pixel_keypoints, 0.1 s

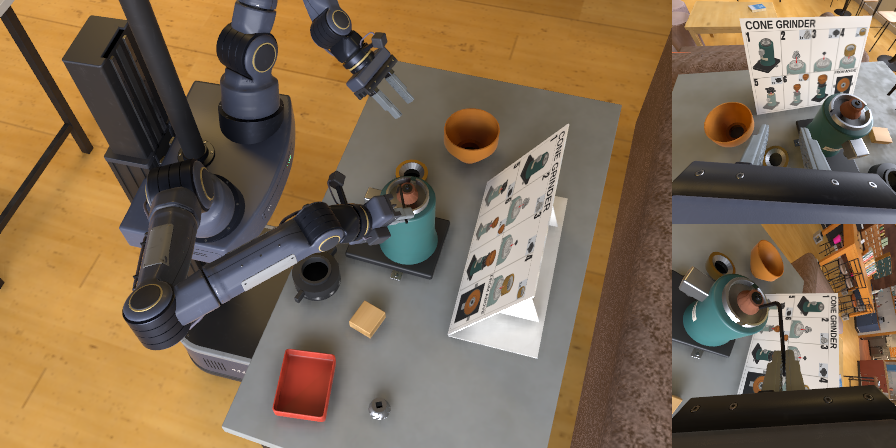R 134 -18 1447, 74 -10 67, 56 -47 -68, 4. L 143 -258 1611, 69 68 26, -56 72 -41, 40. Base. Camera 1503, -9 -54 -84

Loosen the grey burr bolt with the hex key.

R530483516573472509577465511 L527261500 B500500500
